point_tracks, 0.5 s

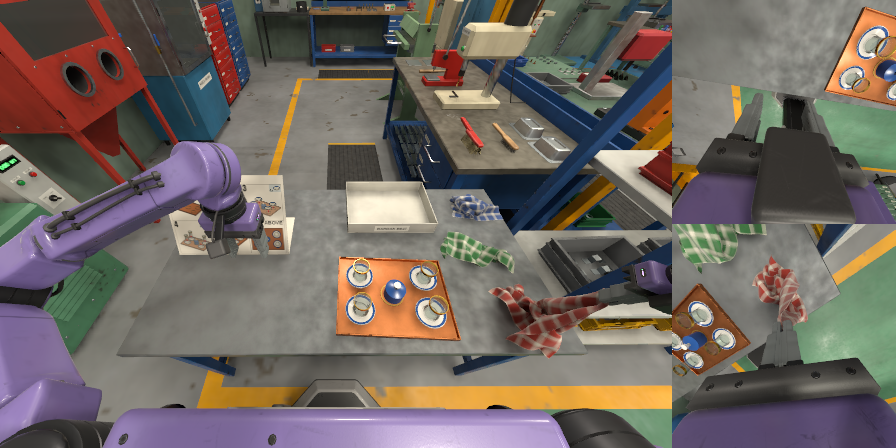R 604 161 495, -2 49 87, 89 40 -20, 2. L -190 56 488, 0 64 76, 100 1 -1, 57. Base. Head 0 50. Camera 1541, 0 -64 -77
0: (683.4, 281.7, 0.390)
1: (603.1, 293.6, 0.497)
2: (614.4, 298.2, 0.492)
10: (227.8, 211.0, 0.396)
11: (265.6, 248.9, 0.488)
12: (230.2, 248.6, 0.488)
base: (0.000, 0.000, 0.000)
head: (0.002, 0.872)

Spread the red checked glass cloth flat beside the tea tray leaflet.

0: (749.5, 254.4, 0.321)
1: (630.2, 267.0, 0.432)
2: (640.0, 268.0, 0.433)
10: (227.7, 211.0, 0.396)
11: (265.6, 248.9, 0.488)
12: (230.2, 248.6, 0.488)
